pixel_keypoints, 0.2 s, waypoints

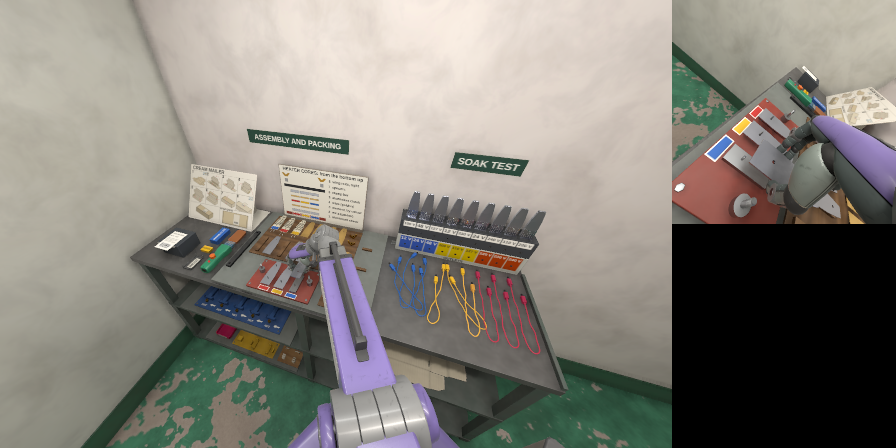R -148 179 939, -3 76 65, -95 -22 21, 37, tips 15 20 122, 24 73 123, 7 73 123, -8 28 64, -17 31 56. Base. Camera 1616, 0 -78 -62

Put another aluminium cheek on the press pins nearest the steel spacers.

R456545487464578490454573486t500510498i500496499m499494498r500500499l501500500 B500500500
